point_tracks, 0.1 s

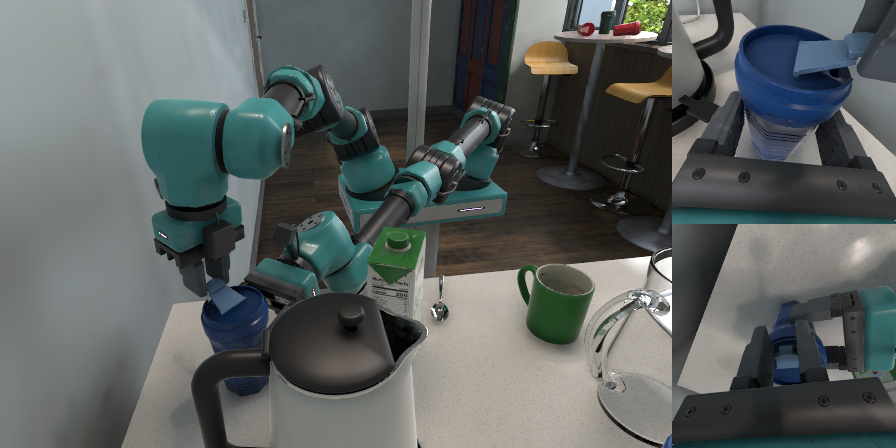R -171 70 559, -5 87 50, 63 -36 69, 24. L -116 140 582, -50 60 -63, -85 -21 48, 72. Camera 479, -5 -87 -48
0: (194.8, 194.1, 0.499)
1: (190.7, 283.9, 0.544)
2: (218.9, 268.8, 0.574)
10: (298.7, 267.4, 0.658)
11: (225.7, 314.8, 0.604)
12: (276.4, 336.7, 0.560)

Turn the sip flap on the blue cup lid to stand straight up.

0: (195.7, 186.9, 0.494)
1: (194.0, 280.3, 0.534)
2: (221.7, 266.1, 0.564)
10: (298.5, 267.7, 0.658)
11: (228.3, 316.5, 0.602)
12: (273.6, 336.0, 0.563)
